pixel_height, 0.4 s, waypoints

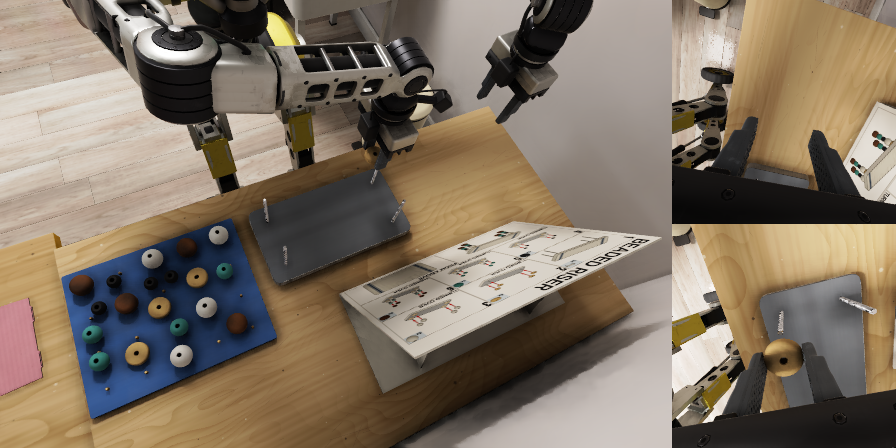R 138 606 410, 0 100 0, 42 0 -91, 37. L 362 565 508, 0 100 0, 46 0 -89, 53. Base. Camera 740, 10 91 40, 99 -11 0

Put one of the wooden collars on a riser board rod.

R378152131500500500495 L493104175500500500500
